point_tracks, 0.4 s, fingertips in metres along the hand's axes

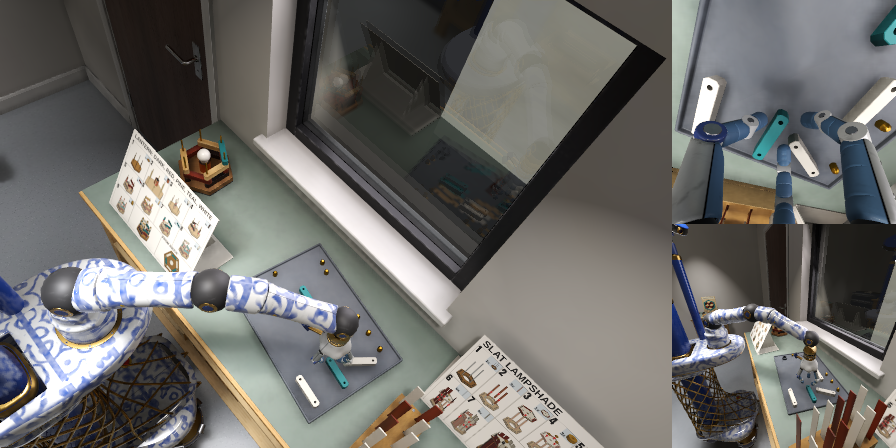R -17 373 1387, -14 53 84, 82 -41 40, 44, tips 0 -30 146, 26 15 147, -26 15 147. Base. Camera 1423, 15 -53 -83
0: (335.1, 339.0, 1.287)
1: (319.9, 358.5, 1.375)
2: (338.2, 346.9, 1.400)
3 thumb: (0.000, -0.030, 0.146)
4 index: (0.026, 0.015, 0.147)
5 middle: (-0.026, 0.015, 0.147)
base: (0.000, 0.000, 0.000)

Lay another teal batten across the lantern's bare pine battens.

0: (334.9, 338.7, 1.287)
1: (319.7, 358.2, 1.374)
2: (338.1, 346.7, 1.400)
4 index: (0.025, 0.016, 0.146)
base: (0.000, -0.040, 0.000)
